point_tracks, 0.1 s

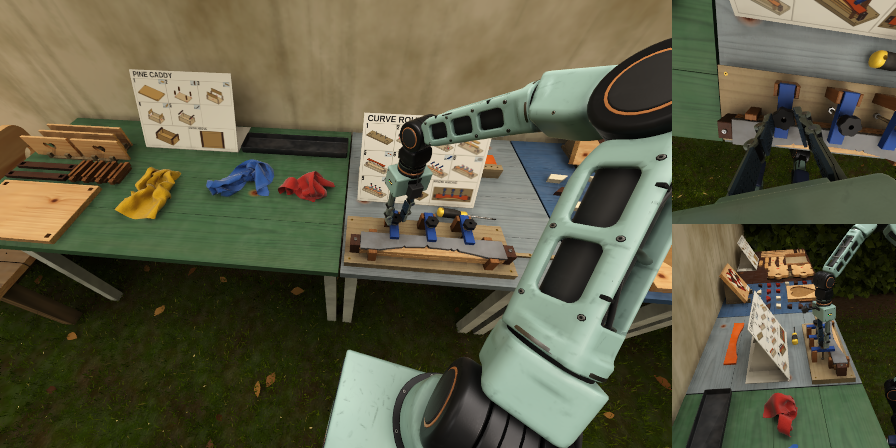R 180 -23 785, -1 61 79, 96 -23 19, 35. Base. Camera 1529, 0 -61 -79
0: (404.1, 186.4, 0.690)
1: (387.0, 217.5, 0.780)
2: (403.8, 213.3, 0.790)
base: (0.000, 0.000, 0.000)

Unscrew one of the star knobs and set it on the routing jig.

0: (404.4, 186.3, 0.691)
1: (391.0, 219.1, 0.777)
2: (399.5, 210.8, 0.796)
